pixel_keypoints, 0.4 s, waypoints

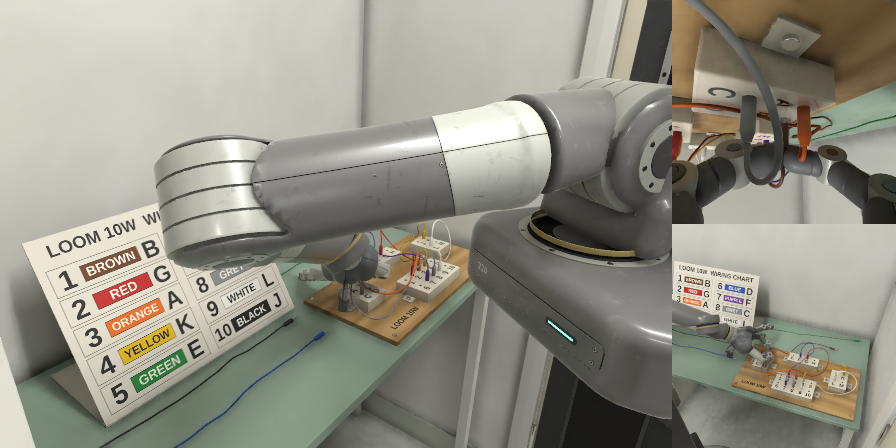R 45 103 1048, 15 26 95, -98 -12 18, 0, tips 0 -13 157, 30 115 165, 0 9 159, -30 115 165. Base. Camera 562, 1 -92 -38

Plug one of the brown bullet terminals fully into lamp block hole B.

R513558504523575504515573504t500517488i500487508m500472480r500489508 B500500500
